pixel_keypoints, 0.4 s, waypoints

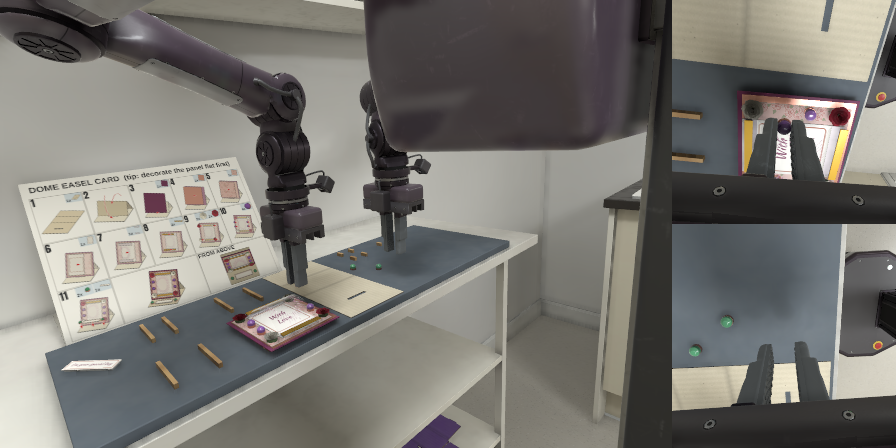R 114 43 783, 8 97 24, 68 13 -73, 18. L -65 89 673, 8 97 24, 67 13 -73, 11. Base. Camera 1221, -8 -97 -24

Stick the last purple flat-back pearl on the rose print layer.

R554440500 L455502513466607515457602510 B500500500
